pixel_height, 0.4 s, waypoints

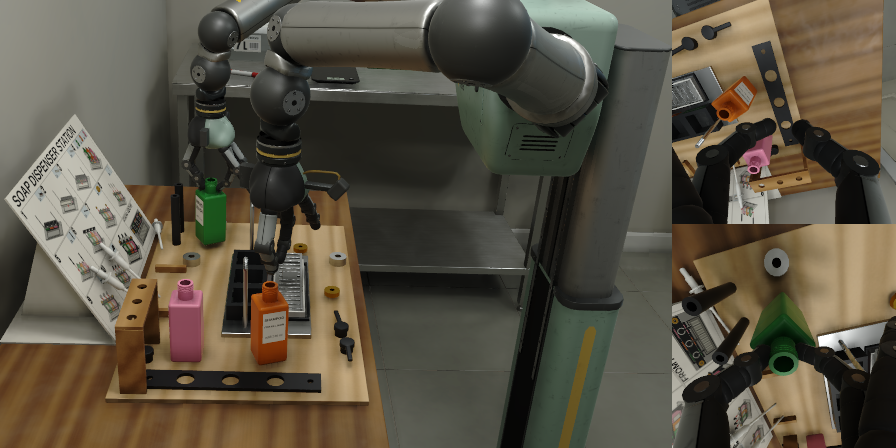R -218 617 1450, 0 100 0, 99 0 -11, 17, tips 0 -19 144, 23 91 139, 0 16 146, -23 92 138. L -54 512 955, 0 100 0, -30 0 -95, 13, tips 0 16 145, 23 -103 129, 0 -15 147, -23 -102 129. Base. Camera 764, 3 43 90, 100 -6 0

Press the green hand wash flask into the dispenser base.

R214170189500460500486t500527486i500499501m500461476r500497502 L275256252500500500499t500500500i500500500m500499500r500500500 B500500500
